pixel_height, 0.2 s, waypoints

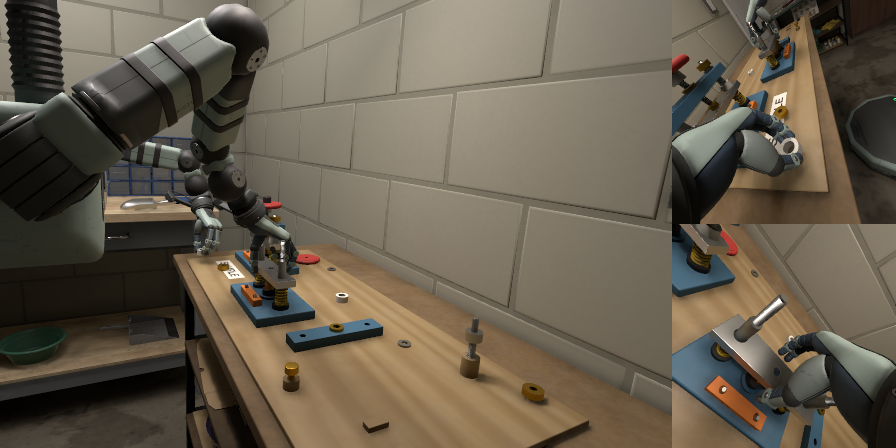R -120 259 825, -1 100 1, 89 1 46, 54, tips 13 6 105, 20 73 106, 5 73 105, -8 34 55. L -354 308 1104, -16 95 -26, -85 0 53, 20, tips 12 -23 104, 20 -54 105, 5 -57 105, -9 -34 50. Base. Camera 353, 1 19 98, 100 -6 0

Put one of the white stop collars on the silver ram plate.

R270266094t500500500i500501500m500501500r500500500 L201249045500500500485t501488497i499505498m499505499r500499498 B500500500
